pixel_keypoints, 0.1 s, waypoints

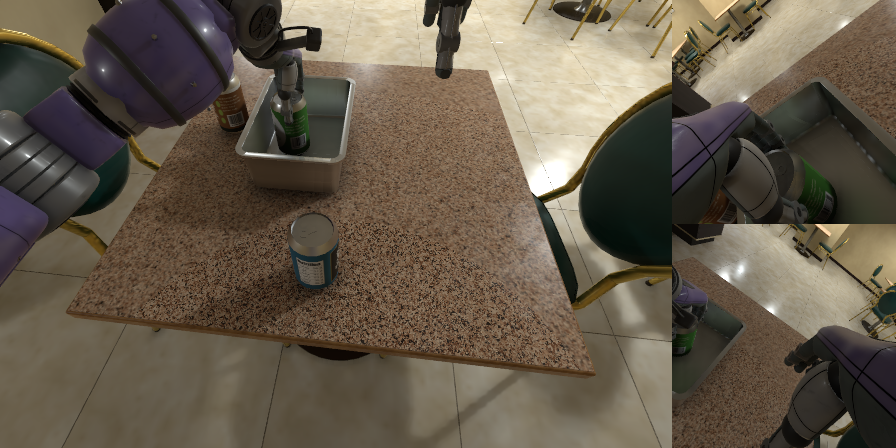R 109 -196 322, 0 59 80, 11 -80 59, 96, tips 15 -12 123, 21 106 124, 4 106 125, -13 107 122. L -80 -218 566, 0 59 80, -11 80 -59, 54, tips 15 -12 124, 21 -79 125, 4 -83 126, -13 -77 121. Camera 428, 0 -59 -80

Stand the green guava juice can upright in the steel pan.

R646074499 L447219503453338510460310495t500496500i500502500m500501500r500500500
